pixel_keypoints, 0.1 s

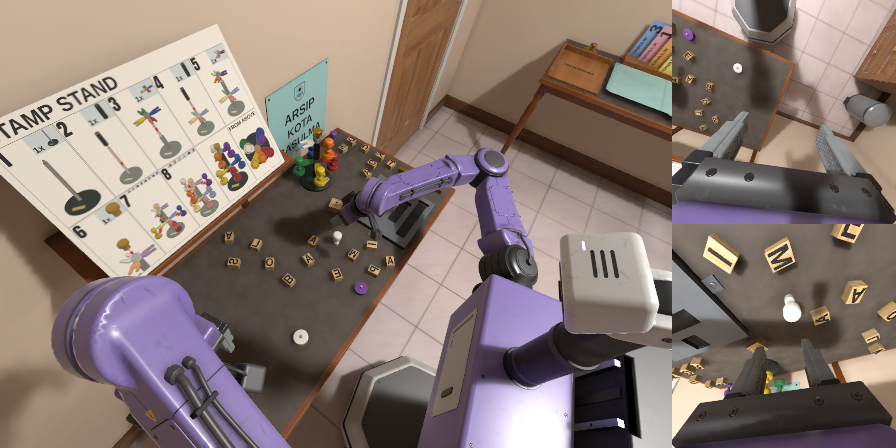R 20 -20 1000, -38 23 90, -73 52 -44, 49. L -176 201 428, -7 58 81, -41 72 -56, 94. Base. Camera 1673, 8 -58 -81

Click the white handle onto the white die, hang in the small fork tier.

R520493503514502504496518505 L332696501 B500500500
